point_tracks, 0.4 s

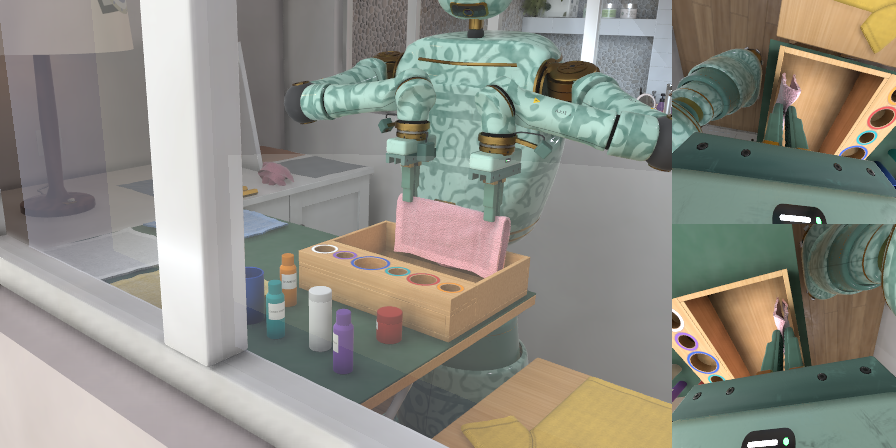R 152 -59 1423, -1 96 29, 66 -22 72, 4. L 292 -19 1302, -1 95 30, -67 22 -70, 6. Base. Camera 517, 1 -95 -30
0: (411.1, 136.1, 1.388)
1: (405.4, 195.3, 1.414)
2: (412.4, 193.1, 1.432)
10: (495.7, 150.1, 1.265)
11: (487.3, 214.6, 1.293)
12: (494.3, 211.7, 1.311)
base: (0.000, 0.000, 0.000)

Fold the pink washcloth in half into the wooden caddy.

0: (409.2, 143.3, 1.389)
1: (404.1, 202.1, 1.417)
2: (409.9, 200.2, 1.432)
10: (494.2, 157.6, 1.267)
11: (485.6, 222.0, 1.293)
12: (493.1, 218.8, 1.312)
